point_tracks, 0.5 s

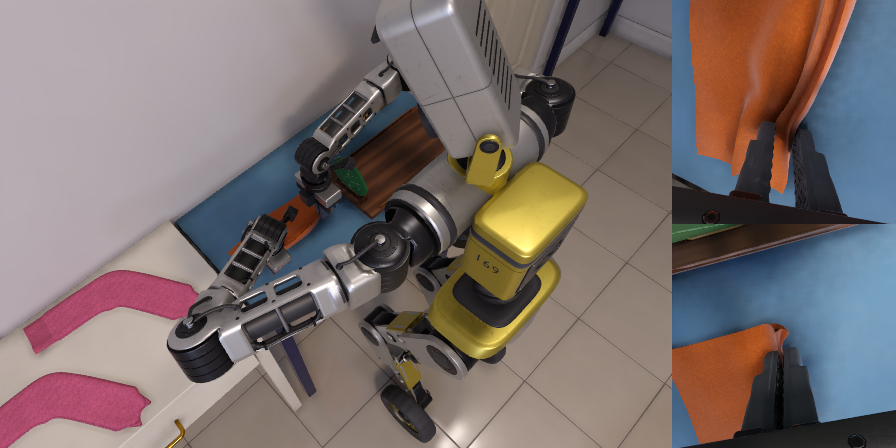R -33 -30 1197, 8 54 84, 67 60 -44, 3. L -165 79 1149, -16 29 94, 66 74 -12, 16. Base. Camera 1796, -8 -54 -84
0: (316.5, 180.9, 1.096)
1: (318.7, 207.9, 1.202)
2: (324.8, 213.4, 1.192)
10: (266.2, 243.4, 1.036)
11: (269.7, 262.0, 1.147)
12: (260.0, 250.6, 1.151)
base: (0.000, 0.000, 0.000)

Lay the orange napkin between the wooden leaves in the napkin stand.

0: (316.5, 181.0, 1.096)
1: (318.4, 207.7, 1.203)
2: (325.1, 213.6, 1.192)
10: (261.9, 238.8, 1.042)
11: (268.6, 261.3, 1.149)
12: (258.7, 249.7, 1.157)
